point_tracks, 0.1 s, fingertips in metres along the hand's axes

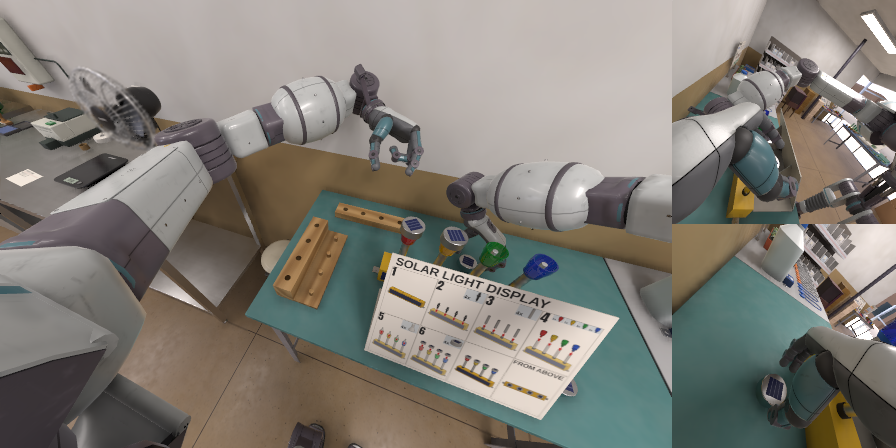R 457 110 749, -8 73 68, 78 47 -42, 72, tips 22 12 153, 34 104 155, 9 104 154. L 135 -137 528, -22 94 -25, -97 -18 16, 36, tips 21 -19 153, 21 -97 155, 8 -54 93. Base. Camera 690, 0 -66 -75
0: (491.7, 230.4, 0.668)
1: (457.9, 248.6, 0.768)
2: (486.1, 263.3, 0.730)
3 thumb: (0.022, 0.012, 0.153)
4 index: (0.034, 0.104, 0.155)
5 middle: (0.009, 0.104, 0.154)
10: (399.5, 122.5, 0.558)
11: (380.2, 163.2, 0.532)
12: (404.3, 166.5, 0.523)
13 thumb: (0.021, -0.019, 0.153)
14 index: (0.021, -0.097, 0.155)
15 middle: (0.008, -0.054, 0.093)
base: (0.000, 0.000, 0.000)

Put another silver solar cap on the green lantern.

0: (490.8, 231.5, 0.671)
1: (457.5, 249.5, 0.772)
2: (485.2, 264.0, 0.734)
3 thumb: (0.022, 0.014, 0.153)
10: (399.7, 122.6, 0.558)
11: (380.4, 163.2, 0.533)
12: (404.5, 166.6, 0.524)
15 middle: (0.008, -0.054, 0.092)
